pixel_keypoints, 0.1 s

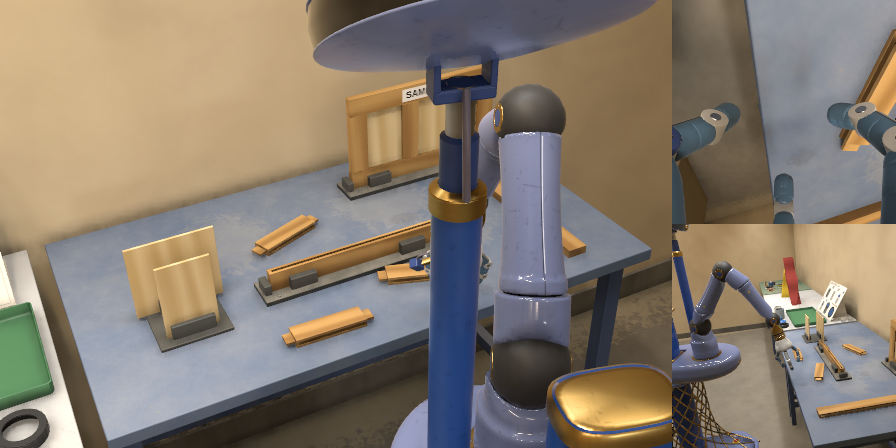R 232 123 1680, 2 65 76, 14 -75 65, 77, tips 0 -47 147, 40 23 146, -40 23 146. Base. Camera 1106, -5 -84 -55

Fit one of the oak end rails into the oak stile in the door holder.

R622534500616624499618561501t500501500i500500500m500500500 B536475535
